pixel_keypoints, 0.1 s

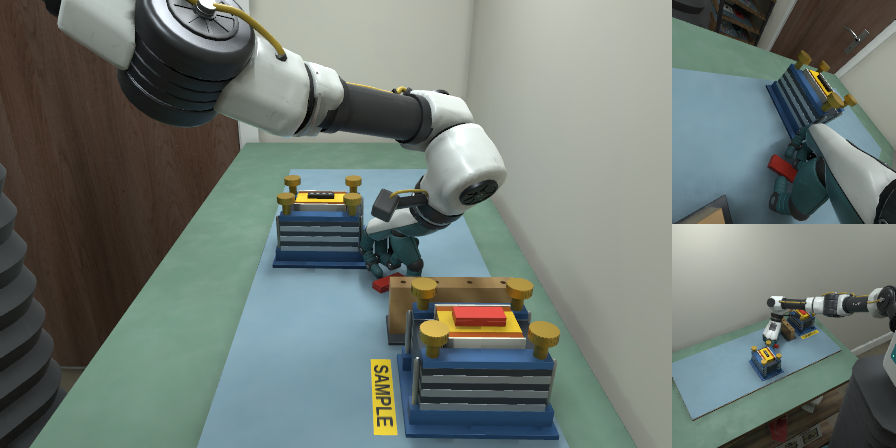R 74 85 746, 1 91 41, -58 -33 75, 16, tips 17 25 106, 17 69 108, 6 44 75, -10 40 66, -21 39 59. Base. Camera 398, -1 -91 -41

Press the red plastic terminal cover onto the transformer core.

R554471500562600498543582502t500499500i500500500m500500500r500500501l501500500
